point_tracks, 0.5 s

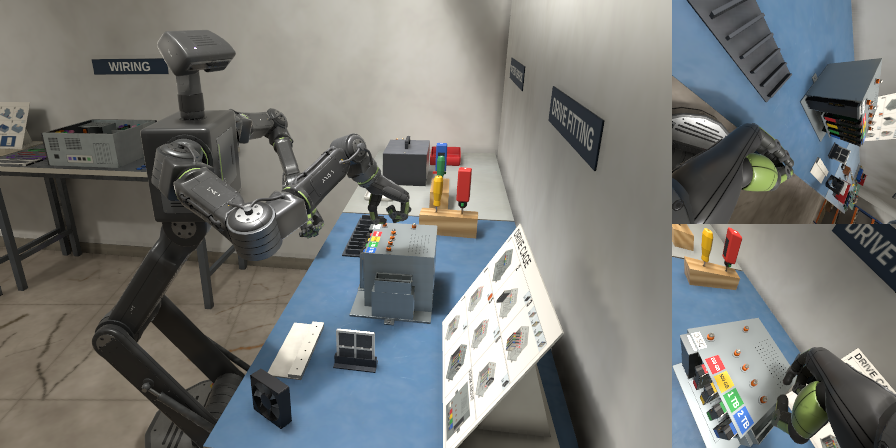R 128 3 1222, 2 93 37, 97 -12 23, 6, tips 17 32 106, 18 62 108, 6 43 74, -10 40 66, -22 39 59. L -75 7 1529, -6 33 -94, -55 -80 -24, 0, tips 15 -44 124, 21 -54 126, 4 -51 125, -13 -51 121, -28 -53 109. Base. Camera 676, -3 -93 -37
0: (389.4, 176.3, 1.177)
1: (383.5, 225.1, 1.219)
2: (393.7, 223.8, 1.225)
3: (0.017, 0.032, 0.106)
4: (0.018, 0.062, 0.108)
5: (0.006, 0.043, 0.074)
6: (-0.010, 0.040, 0.066)
7: (-0.022, 0.039, 0.059)
10: (314.0, 213.0, 1.643)
11: (308.2, 222.6, 1.527)
12: (312.0, 227.9, 1.532)
13: (0.015, -0.044, 0.124)
14: (0.021, -0.054, 0.126)
15: (0.004, -0.051, 0.125)
16: (-0.013, -0.051, 0.121)
17: (-0.028, -0.053, 0.109)
base: (0.000, 0.000, 0.000)

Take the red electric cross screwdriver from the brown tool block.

0: (389.5, 176.6, 1.176)
1: (383.6, 225.4, 1.218)
2: (394.0, 224.0, 1.224)
3: (0.017, 0.031, 0.106)
5: (0.006, 0.043, 0.075)
7: (-0.021, 0.039, 0.059)
10: (314.0, 213.1, 1.642)
11: (308.2, 222.8, 1.526)
12: (312.0, 228.2, 1.531)
13: (0.015, -0.048, 0.123)
14: (0.021, -0.051, 0.125)
15: (0.004, -0.050, 0.125)
base: (0.009, 0.046, 0.000)
